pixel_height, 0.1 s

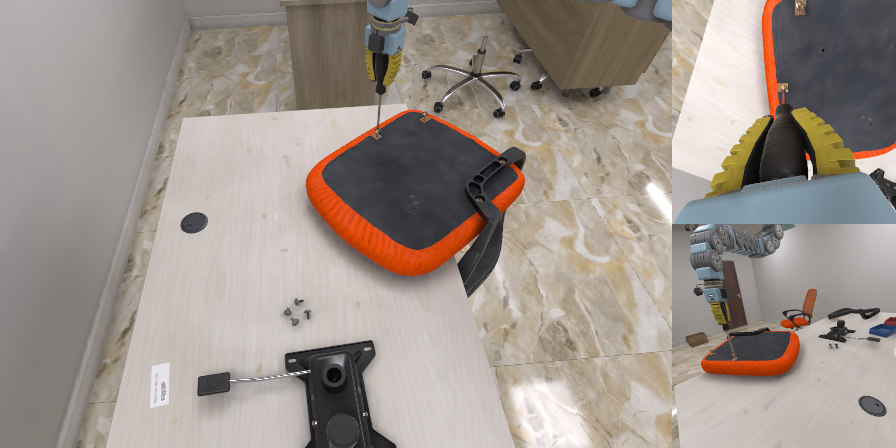R 106 597 946, 0 100 0, 80 0 -60, 18. Base. Camera 854, -1 78 63, 100 2 0

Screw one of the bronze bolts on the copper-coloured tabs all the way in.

R381079256500500500486 B500500500
